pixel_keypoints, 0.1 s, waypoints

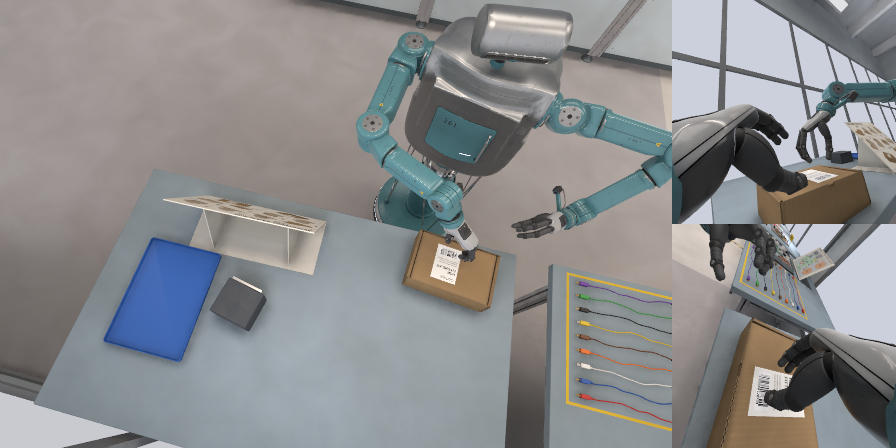R 360 69 1139, -3 39 92, 70 67 -26, 41, tips 15 19 125, 21 75 125, 4 75 126. L 546 14 1136, -93 22 30, 25 -22 94, 60, tips 15 -9 124, 22 -84 125, 4 -84 125. Base. Camera 2056, 3 -39 -92

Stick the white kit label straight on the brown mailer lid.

R630504495607515496625538494t500495500i500505500m500505500 L728491495680499499686509491t500505500i500495500m500495500 B500500500
